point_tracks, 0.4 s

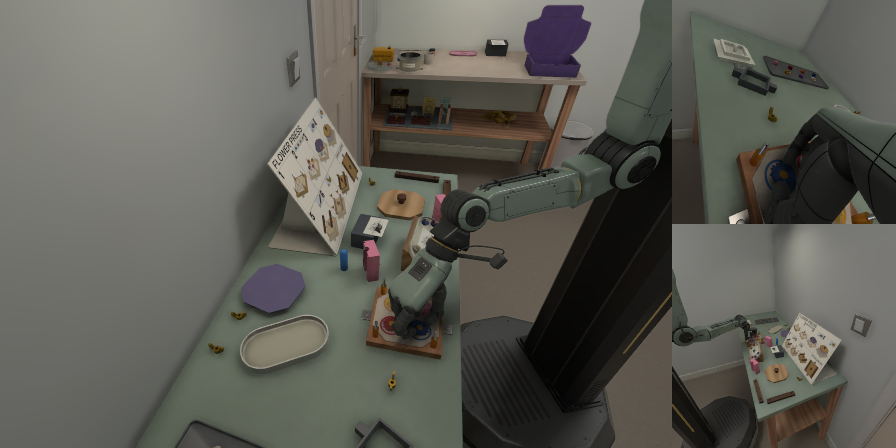R 171 217 766, 9 84 53, -85 34 -39, 14, tips 23 32 129, 23 78 131, 8 52 82, -14 49 73. Base. Camera 677, -4 -78 -62
0: (419.2, 284.2, 0.702)
1: (423.7, 324.4, 0.773)
2: (411.1, 331.8, 0.759)
3: (0.023, 0.032, 0.129)
4: (0.023, 0.078, 0.131)
5: (0.008, 0.052, 0.082)
6: (-0.014, 0.049, 0.073)
base: (0.000, 0.000, 0.000)

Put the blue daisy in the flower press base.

0: (419.1, 285.5, 0.704)
1: (422.8, 325.8, 0.774)
2: (411.4, 332.5, 0.762)
3: (0.022, 0.033, 0.128)
4: (0.023, 0.074, 0.129)
